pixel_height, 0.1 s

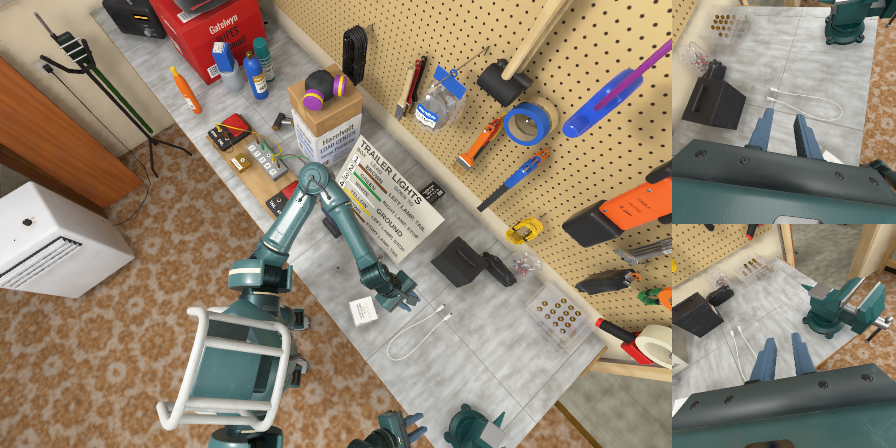R 228 1005 -225, 80 57 20, 23 3 -97, 22. L 230 1008 92, 61 75 -27, -68 31 -67, 30. Base. Camera 1274, 0 95 32, 100 0 0

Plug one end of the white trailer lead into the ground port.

R419422269 L413303242521519502500 B500500500
